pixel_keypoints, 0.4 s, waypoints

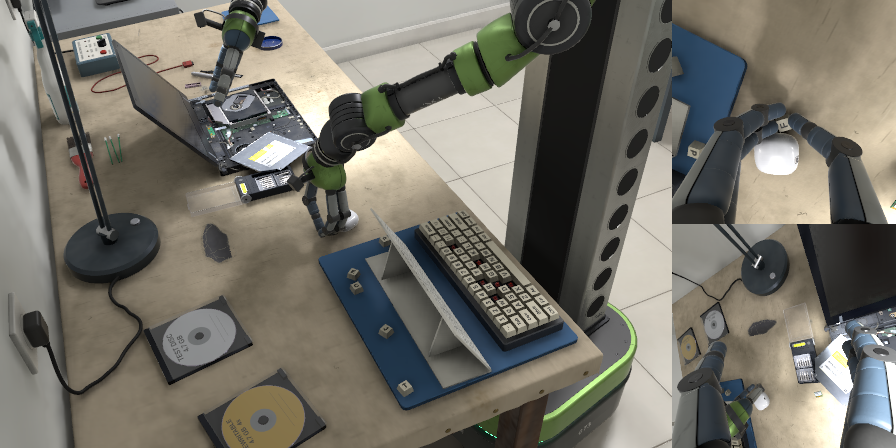R -219 -248 1254, -35 90 26, -15 -33 93, 126, tips 0 -75 146, 12 74 147, -12 74 147. L -22 4 1248, -1 88 48, -66 -36 66, 6, tips 0 13 145, 12 -7 146, -12 -13 147. Base. Camera 824, -7 -76 -64

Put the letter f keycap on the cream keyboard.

R403210499383312499384294499 L487405490482491489490497492t500498500i500500500m500502499 B500500500
